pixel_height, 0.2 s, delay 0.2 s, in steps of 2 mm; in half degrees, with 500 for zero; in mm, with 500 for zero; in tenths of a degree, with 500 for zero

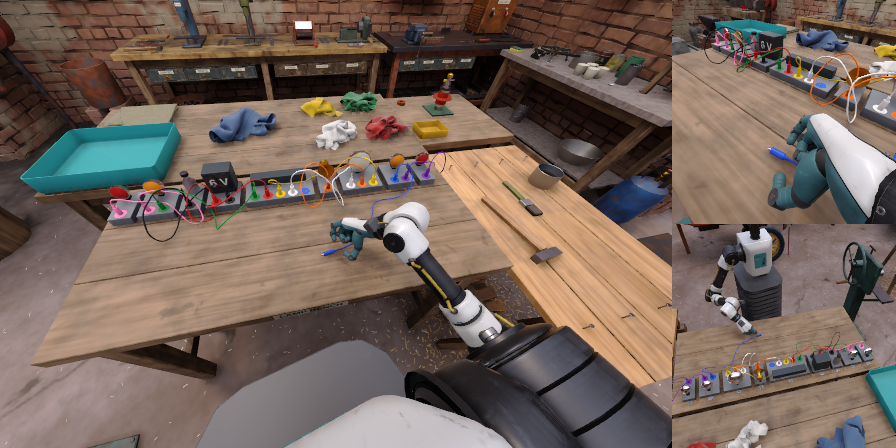R 21 537 347, -45 85 -29, -54 0 84, 27, tips 16 18 106, 16 76 108, 6 43 75, -10 41 66, -22 39 60. Base. Camera 1391, 2 77 63, 100 -3 0

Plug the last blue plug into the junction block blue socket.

R337248426500500500501t500500500i500500500m500500500l500500500 B561556404
